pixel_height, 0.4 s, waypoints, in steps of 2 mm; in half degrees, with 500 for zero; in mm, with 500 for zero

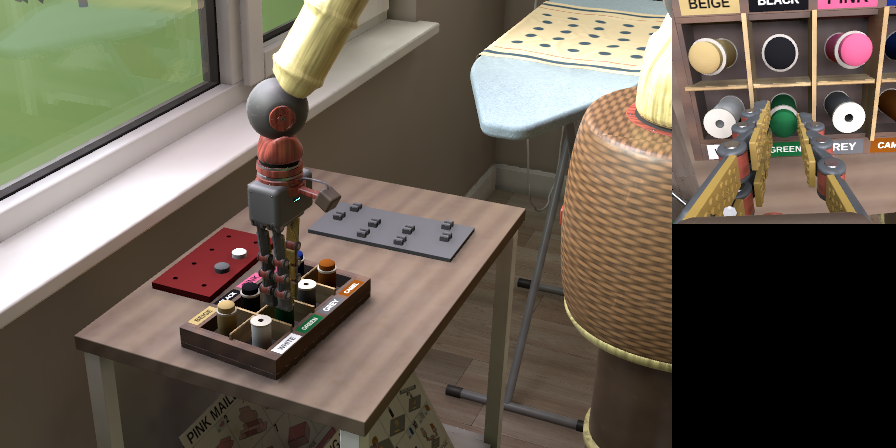R -80 721 1248, 0 100 0, 52 -1 86, 23. Camera 1541, 0 44 90, 100 1 0

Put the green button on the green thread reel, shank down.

R283289410500500500514
